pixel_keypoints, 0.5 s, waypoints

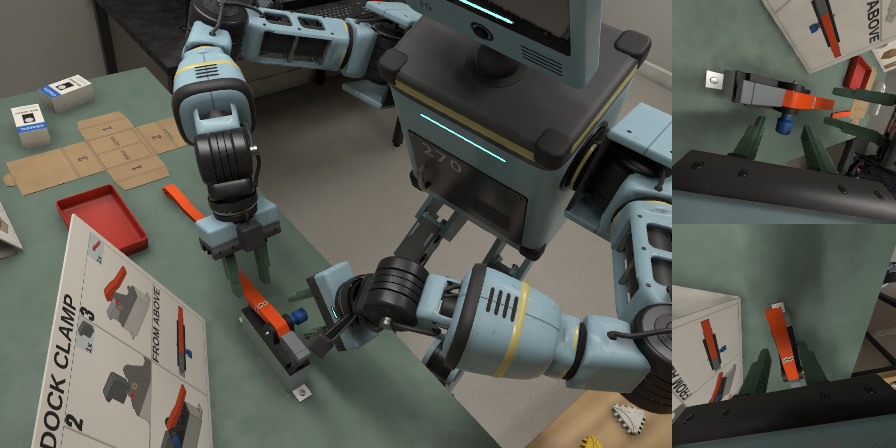R -132 89 837, 10 87 47, 79 -36 50, 38. L -47 138 820, -58 25 77, -41 -91 -1, 50. Base. Camera 772, 11 -72 -69

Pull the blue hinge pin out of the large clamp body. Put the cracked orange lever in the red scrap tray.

R403501513400611513432589512 L508619520454609518470661518 B500500500
